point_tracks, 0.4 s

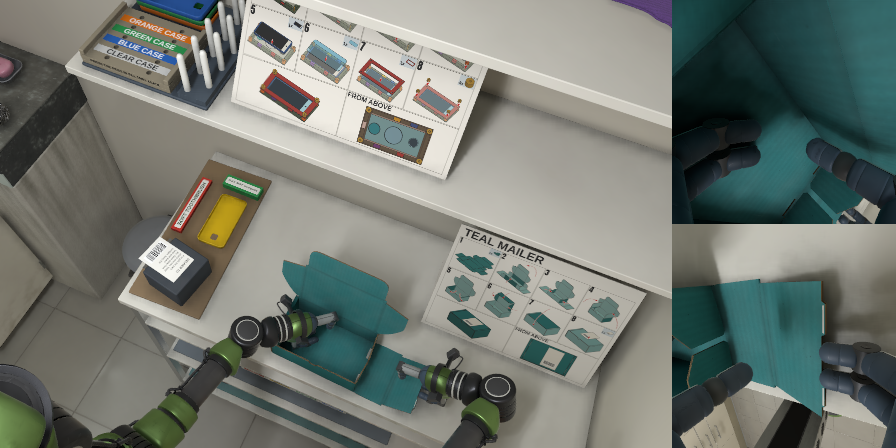R 174 372 1374, -46 26 85, 78 58 24, 50, tips 0 -33 129, 12 35 131, -12 35 131. L -30 263 1444, 51 23 83, 79 -51 -34, 34, tips 0 26 129, 12 -25 131, -12 -25 131. Base. Camera 1407, 5 -50 -87
0: (440.7, 380.6, 1.272)
1: (398.0, 374.2, 1.365)
2: (420.5, 389.8, 1.382)
3: (0.000, -0.033, 0.129)
4: (0.012, 0.035, 0.131)
5: (-0.012, 0.035, 0.131)
10: (295.4, 325.6, 1.344)
11: (331.4, 325.0, 1.435)
12: (314.3, 334.9, 1.453)
13: (0.000, 0.026, 0.129)
14: (0.012, -0.025, 0.131)
15: (-0.012, -0.025, 0.131)
base: (0.000, 0.000, 0.000)

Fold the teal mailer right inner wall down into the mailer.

0: (438.9, 377.4, 1.263)
1: (395.4, 370.4, 1.354)
2: (413.8, 384.1, 1.372)
3: (0.000, -0.033, 0.130)
4: (0.012, 0.024, 0.129)
5: (-0.012, 0.025, 0.129)
10: (294.6, 328.4, 1.355)
11: (332.2, 326.9, 1.442)
12: (314.5, 337.3, 1.463)
14: (0.012, -0.028, 0.134)
15: (-0.012, -0.028, 0.134)
